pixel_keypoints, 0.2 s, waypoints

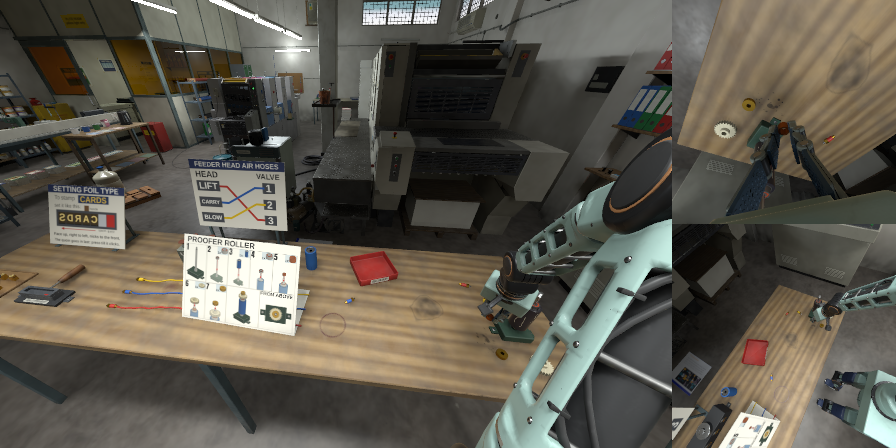R 467 271 672, 24 64 72, -68 -42 60, 17. Base. Camera 730, 0 -83 -56

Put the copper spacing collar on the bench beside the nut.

R657627545651651548644645532 B500500500
